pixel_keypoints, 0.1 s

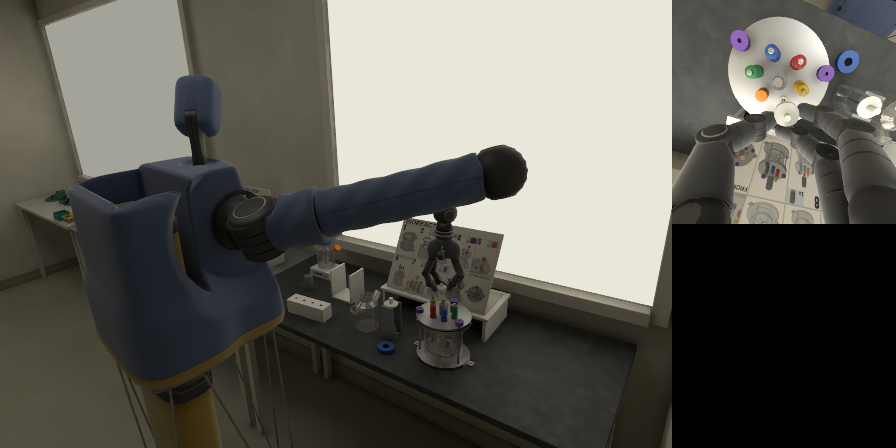R 370 211 1491, 6 94 32, -91 -8 41, 10, tips 0 -20 175, 15 25 178, -15 -1 175. Base. Camera 954, -6 -94 -33

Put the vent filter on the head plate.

R606543499609592501603590498t500513495i500476491m500502501 B500500500
